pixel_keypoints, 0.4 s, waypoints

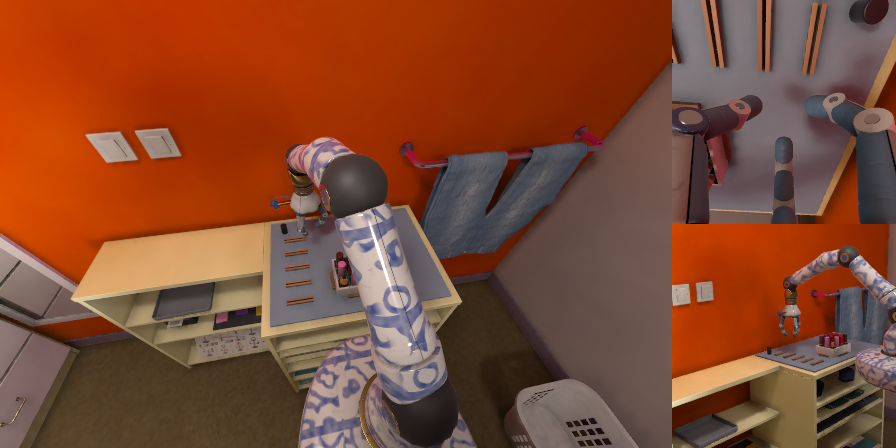R -90 5 817, 1 69 72, 26 -70 66, 43, tips 0 -30 146, 25 15 146, -25 14 146. Base. Camera 1551, 0 -68 -73

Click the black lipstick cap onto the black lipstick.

R442454580447502574449483571t500500500i500500500m500500500 B500500500
